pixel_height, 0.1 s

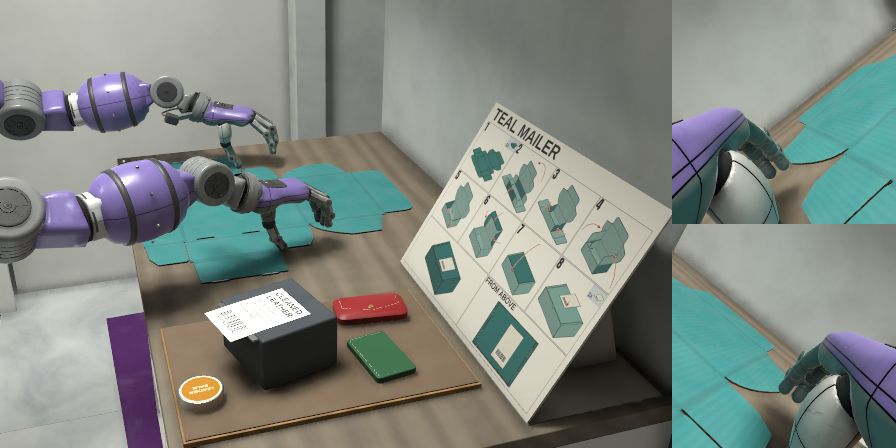R -57 601 1207, 34 91 22, 77 -41 50, 66, tips 16 5 124, 21 86 126, 4 86 125, -12 86 122. L -170 601 1566, 41 91 2, -91 41 -4, 64, tips 16 -6 124, 21 -86 126, 4 -86 125, -12 -86 122. Base. Camera 633, 0 44 90, 100 0 0

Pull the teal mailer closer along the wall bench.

R302231027500500500504t501497500i500501500m500501500r500500500 L255155027500500500504t501503500m500499500r500500500 B502500500
